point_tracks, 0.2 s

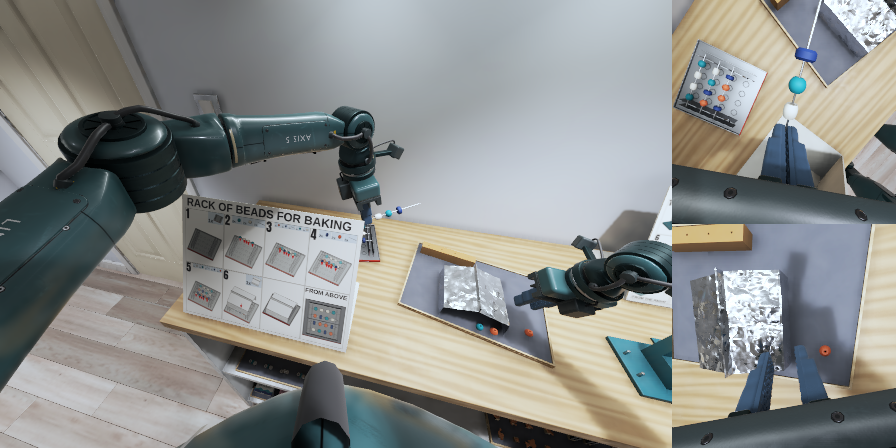R 412 168 518, -11 52 85, 97 22 -1, 24. L 69 -14 548, 21 71 67, 20 64 -74, 1. Base. Camera 575, 0 -76 -65
0: (581.7, 284.2, 0.417)
1: (517.2, 298.9, 0.519)
2: (537.4, 303.5, 0.518)
10: (357.9, 171.7, 0.467)
11: (366.8, 219.7, 0.540)
12: (364.1, 214.0, 0.555)
base: (0.000, 0.000, 0.000)

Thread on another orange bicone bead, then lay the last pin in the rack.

0: (586.9, 304.9, 0.416)
1: (525.9, 312.1, 0.524)
2: (547.6, 315.6, 0.520)
10: (357.9, 171.7, 0.467)
11: (366.8, 219.6, 0.540)
12: (364.2, 214.1, 0.555)
